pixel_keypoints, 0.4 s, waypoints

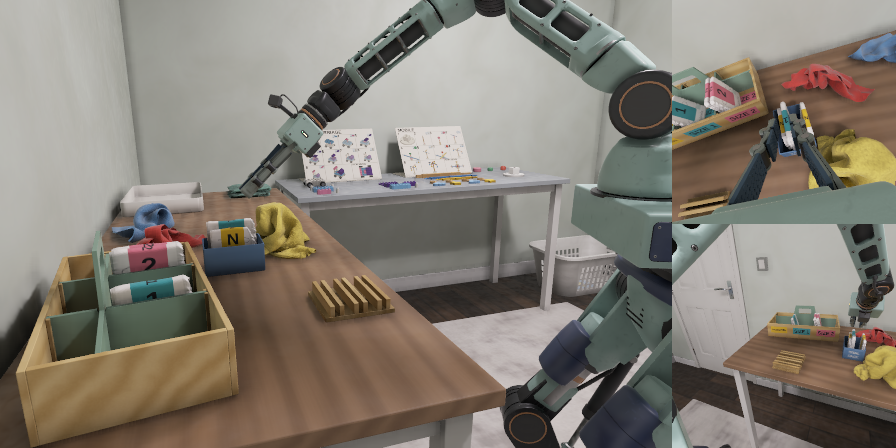R -179 -79 972, -67 74 -4, -30 -23 93, 20. Base. Camera 328, -2 -97 -24

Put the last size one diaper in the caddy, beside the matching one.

R436410497398475494396469500 B500500500
